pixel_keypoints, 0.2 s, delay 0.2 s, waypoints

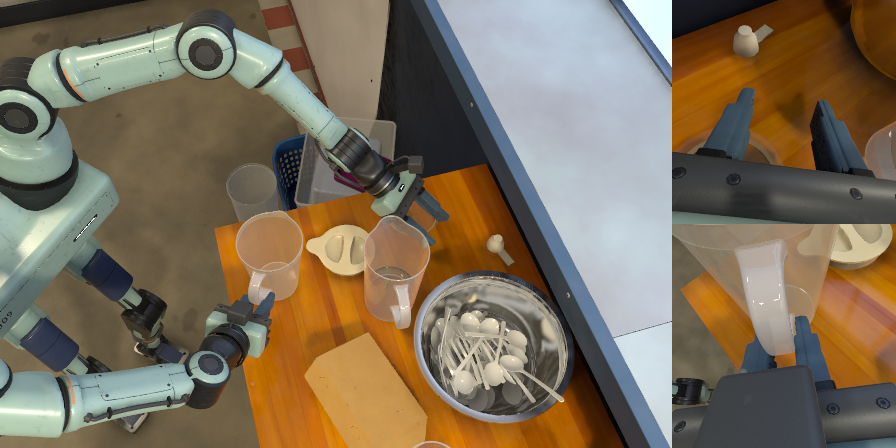R -132 133 1119, 27 -42 87, 95 25 -18, 22. L 184 7 1203, 73 63 28, -49 76 -44, 52. Camera 1101, -1 -50 -86

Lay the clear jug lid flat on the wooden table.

R397670499419609498430614501 L529430522567508512581482502
